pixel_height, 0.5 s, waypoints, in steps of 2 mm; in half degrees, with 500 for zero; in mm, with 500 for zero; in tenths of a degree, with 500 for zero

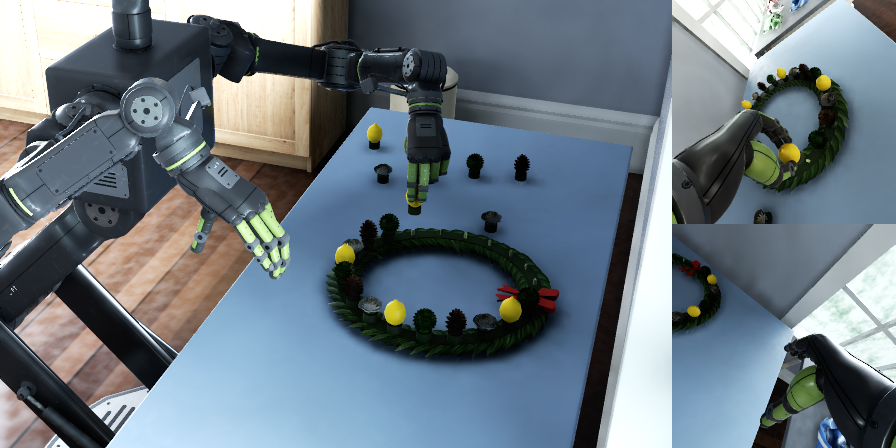R -114 699 1137, 0 100 0, 95 0 -31, 96, tips 15 -12 123, 21 106 124, 4 106 125, -13 107 122, -28 104 102. L 159 879 1655, 0 100 -1, -2 1 100, 25, tips 15 -26 124, 24 -66 125, 6 -66 125, -11 -43 56, -22 -42 51. Base. Camera 1775, 1 50 87, 100 -2 0

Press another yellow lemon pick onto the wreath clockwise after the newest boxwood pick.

R238252538500500500500 L414207429500500500485t501483495i499507498m499511495r500500500l501501501 B500500500
